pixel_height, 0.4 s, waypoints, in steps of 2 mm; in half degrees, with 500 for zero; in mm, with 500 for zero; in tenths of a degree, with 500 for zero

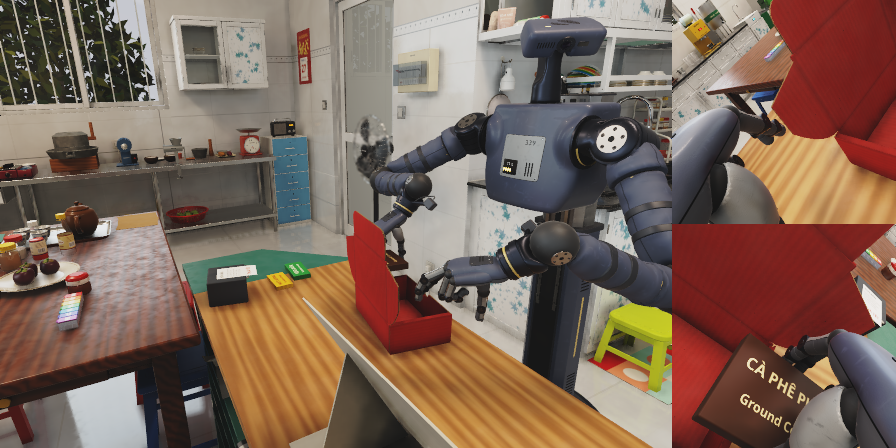R 125 433 1073, 0 100 0, -96 0 -29, 80, tips 16 0 125, 24 96 125, 6 96 125, -10 43 56, -22 42 51. L 209 388 720, -26 94 20, 91 31 -27, 96, tips 15 12 123, 24 -106 124, 6 -107 125, -10 -40 66, -21 -39 60. Base. Camera 1299, -1 29 96, 100 3 0

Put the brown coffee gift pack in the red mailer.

R397273431500500500485t499511501i500495501m500494500r500500500l500500500 L449303455500500500500i500499500m501499500r500500499l500500499
